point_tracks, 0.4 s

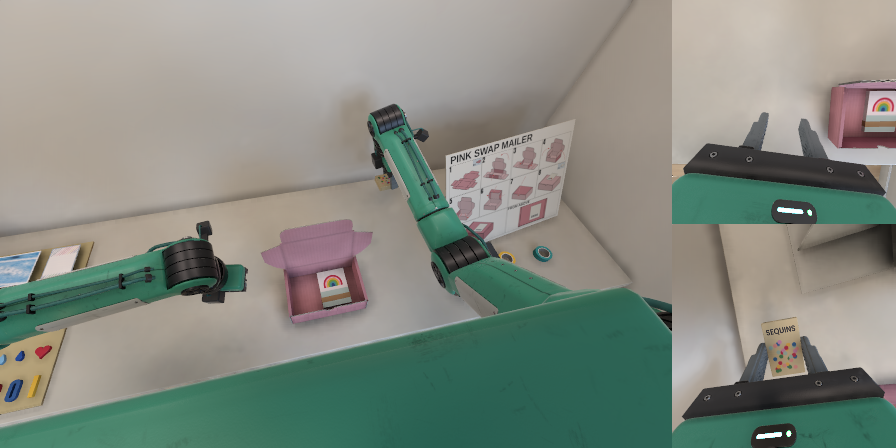R 164 -138 863, 21 51 83, 28 79 -55, 48. L -241 143 650, -5 36 93, 100 -1 5, 45. Base. Head -12 55. Camera 1547, 0 -57 -82
0: (387.3, 148.5, 0.763)
1: (385.2, 169.7, 0.881)
2: (393.7, 185.5, 0.844)
10: (210.4, 275.7, 0.538)
11: (244.0, 285.3, 0.652)
12: (214.7, 286.0, 0.648)
base: (0.000, 0.000, 0.000)
head: (-0.209, 0.959)

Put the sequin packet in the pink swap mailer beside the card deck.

0: (394.5, 168.2, 0.723)
1: (387.8, 188.2, 0.841)
2: (401.4, 201.1, 0.812)
10: (210.4, 275.7, 0.538)
11: (244.0, 285.2, 0.652)
12: (214.8, 286.0, 0.648)
